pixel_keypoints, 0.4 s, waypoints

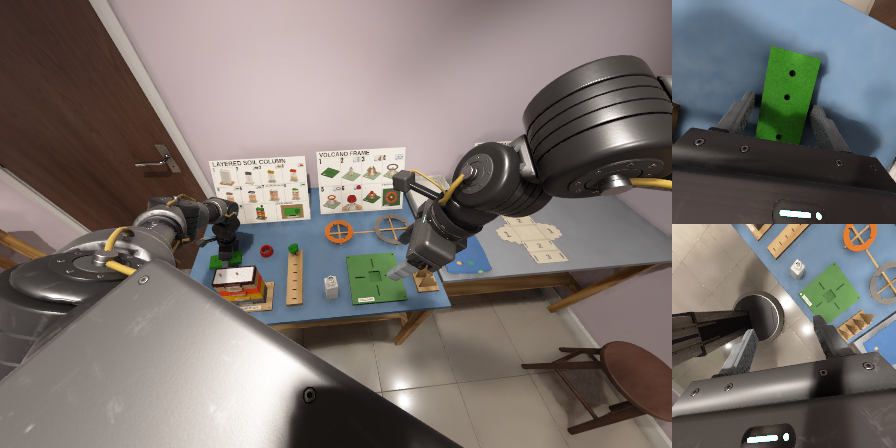R 120 59 418, -30 51 80, 39 -70 59, 74. L -466 147 951, -33 66 67, -23 -75 62, 74. Base. Head 28 50. Camera 840, 0 -64 -77

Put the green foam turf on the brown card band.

R607496500 L390524500391538496389562504 B500500500
